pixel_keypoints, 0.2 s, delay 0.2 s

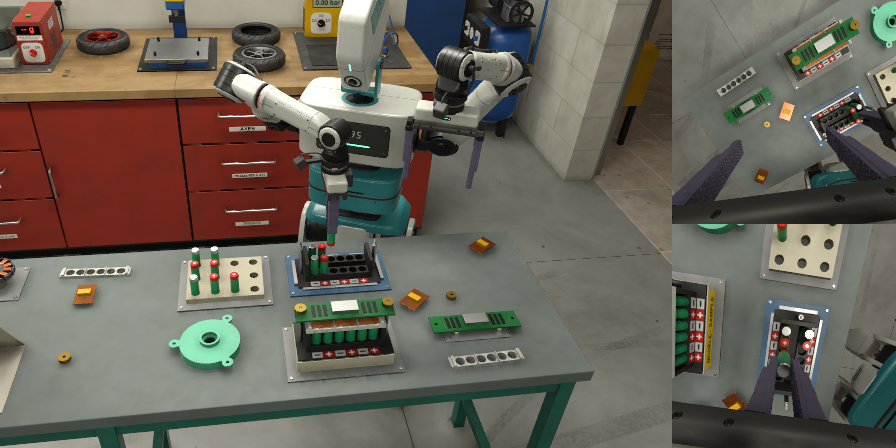R -11 4 1563, -4 81 59, -15 -58 80, 20. L 224 -105 1365, -4 81 58, -97 -17 17, 128. Base. Camera 1094, 4 -81 -58

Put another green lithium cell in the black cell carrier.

R499477528499540529496529524 L607355500 B500500500
